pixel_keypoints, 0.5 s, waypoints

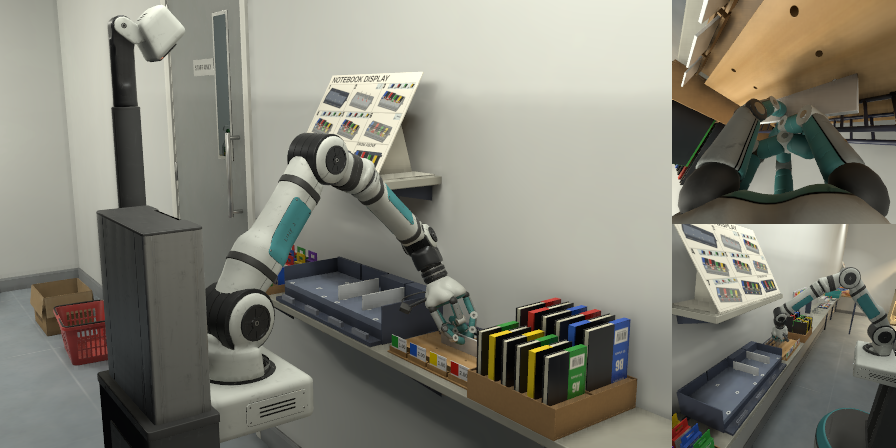R 301 268 1670, 40 91 -14, 82 -28 50, 2, tips 0 -9 145, -14 4 118, 6 7 145, -6 7 145, 20 7 91. Base. Camera 637, -2 -98 -19

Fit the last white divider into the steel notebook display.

R600557491621627496625623495t500509494i497502495m494495496r506495496l500500502
